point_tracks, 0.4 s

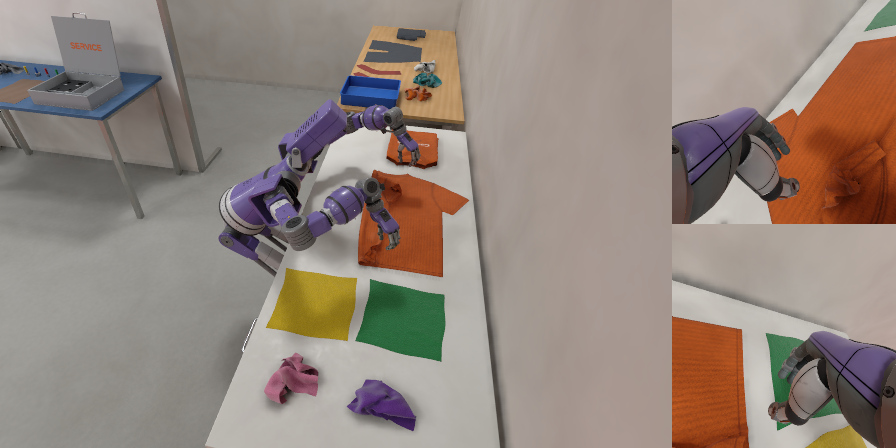R 190 62 1462, -2 75 66, 70 48 -53, 35, tips 15 22 124, 21 72 125, 4 72 125, -13 72 122. L 332 -294 1858, -2 75 66, -81 -39 43, 35, tips 15 -22 124, 21 -72 125, 4 -72 125, -12 -72 122. Base. Camera 1956, 2 -75 -66
0: (389.5, 214.9, 1.383)
1: (380.4, 236.0, 1.476)
2: (391.8, 243.4, 1.447)
3: (0.015, 0.022, 0.124)
4: (0.021, 0.072, 0.125)
5: (0.004, 0.072, 0.125)
6: (-0.013, 0.072, 0.122)
10: (408.6, 138.3, 1.779)
11: (400.0, 159.1, 1.870)
12: (410.3, 162.9, 1.846)
13: (0.015, -0.022, 0.124)
14: (0.021, -0.072, 0.125)
15: (0.004, -0.072, 0.125)
16: (-0.012, -0.072, 0.122)
base: (0.000, 0.000, 0.000)

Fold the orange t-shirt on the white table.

0: (383.8, 214.0, 1.398)
1: (375.4, 235.1, 1.491)
2: (387.3, 241.9, 1.463)
3: (0.015, 0.021, 0.124)
5: (0.004, 0.073, 0.125)
10: (402.5, 140.5, 1.783)
11: (395.9, 161.8, 1.872)
12: (406.3, 164.8, 1.847)
14: (0.021, -0.071, 0.125)
15: (0.004, -0.072, 0.126)
16: (-0.012, -0.072, 0.121)
